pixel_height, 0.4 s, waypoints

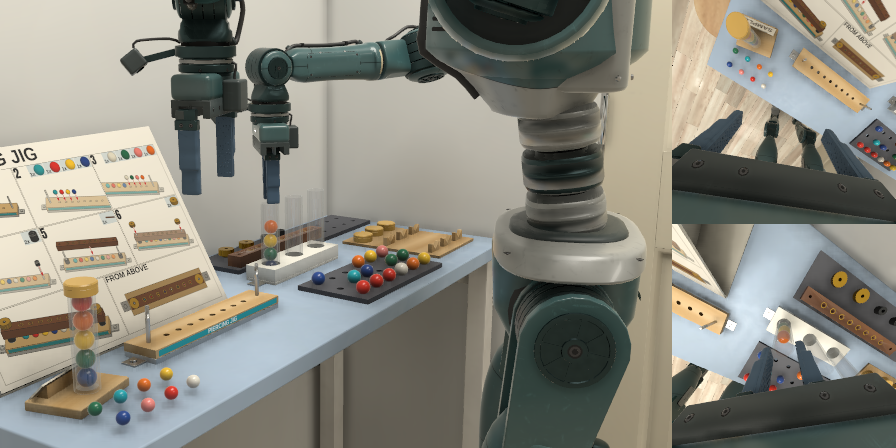R -107 284 1435, 1 100 -1, -21 1 98, 32. L -150 181 1029, 0 100 0, 20 0 98, 110. Base. Camera 431, 0 23 97, 100 0 0

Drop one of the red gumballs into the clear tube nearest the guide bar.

R274185160 B500500500
